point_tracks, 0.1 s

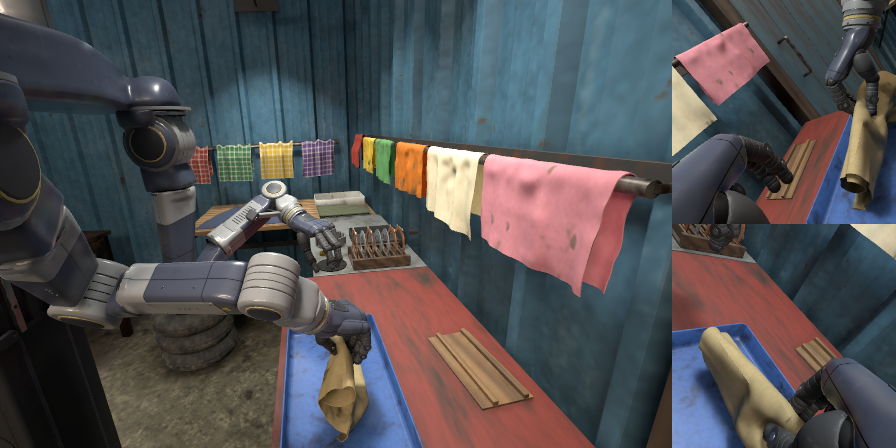R 4 222 561, 3 89 45, 77 -31 56, 0, tips 23 46 121, 15 61 125, 4 52 123, -13 52 122, -27 54 109. L -28 97 760, 35 94 -2, -63 25 73, 52, tips 15 -13 124, 24 -80 125, 7 -81 125, -10 -40 66, -21 -39 60. Base. Camera 1290, -5 -96 -29
0: (335.2, 296.1, 0.507)
1: (332.7, 353.5, 0.555)
2: (341.5, 347.4, 0.566)
3: (0.023, 0.046, 0.121)
4: (0.015, 0.061, 0.125)
5: (0.004, 0.052, 0.123)
6: (-0.013, 0.052, 0.122)
7: (-0.027, 0.054, 0.109)
10: (305.7, 216.6, 0.763)
11: (314.3, 266.4, 0.787)
12: (332.9, 261.5, 0.734)
13: (0.015, -0.013, 0.124)
14: (0.024, -0.080, 0.125)
15: (0.007, -0.081, 0.125)
16: (-0.010, -0.040, 0.066)
17: (-0.021, -0.039, 0.060)
base: (0.000, 0.000, 0.000)

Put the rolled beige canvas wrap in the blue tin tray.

0: (334.1, 296.0, 0.507)
1: (331.6, 353.3, 0.556)
2: (340.4, 347.3, 0.567)
3: (0.021, 0.074, 0.104)
4: (0.020, 0.036, 0.116)
5: (0.005, 0.046, 0.120)
10: (305.7, 216.6, 0.763)
11: (314.4, 266.4, 0.787)
12: (333.0, 261.5, 0.734)
15: (0.006, -0.080, 0.125)
